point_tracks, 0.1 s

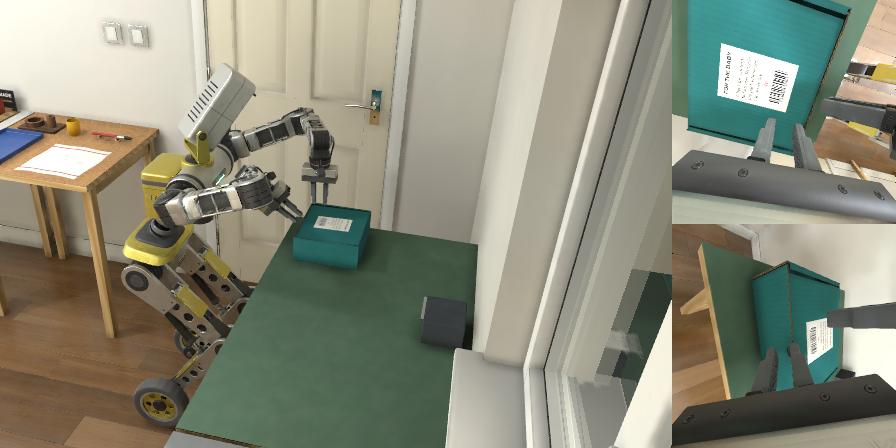R -130 -27 2069, 72 59 36, 69 -63 -36, 18. L -54 -78 2069, -2 88 47, -99 -10 14, 24. Base. Camera 1124, 5 -86 -51
0: (267.2, 192.7, 2.026)
1: (291.3, 218.5, 2.076)
2: (299.1, 211.2, 2.062)
10: (319.0, 165.2, 2.013)
11: (312.0, 198.5, 2.072)
12: (325.3, 199.8, 2.066)
base: (0.000, 0.000, 0.000)

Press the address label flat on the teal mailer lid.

0: (265.6, 193.3, 1.988)
1: (288.5, 221.0, 2.040)
2: (298.3, 212.2, 2.024)
10: (320.5, 155.8, 2.030)
11: (312.3, 189.9, 2.085)
12: (328.7, 190.9, 2.079)
